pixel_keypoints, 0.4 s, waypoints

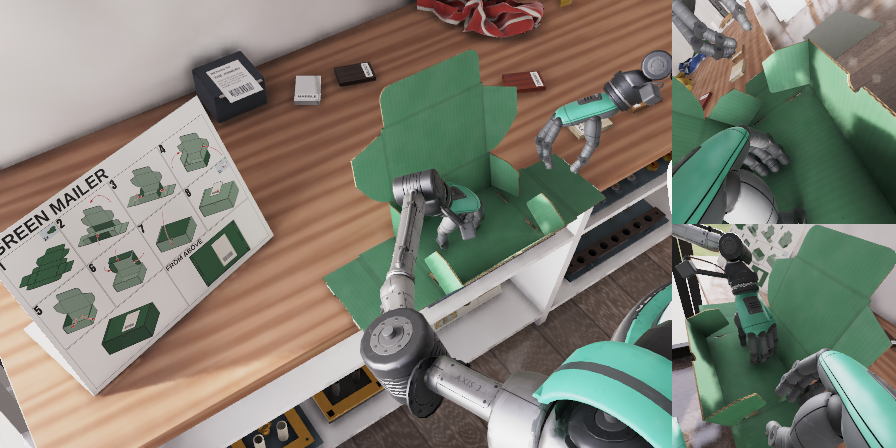R 407 -108 1290, -12 88 46, -97 -21 14, 30, tips 15 26 124, 21 70 125, 4 72 125, -13 72 122, -28 74 109. L 224 21 1333, 1 62 79, -79 49 -37, 50, tips 15 -16 124, 21 -81 126, 4 -81 125, -13 -82 121, -28 -85 109. Base. Camera 1924, -1 -62 -78

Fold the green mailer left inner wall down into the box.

R711308495712394515690399503t500499501i500499500m500498500r500497500l500498500 L625461507602538505631509507t500503500i500500500m500500499r500500500 B500500500
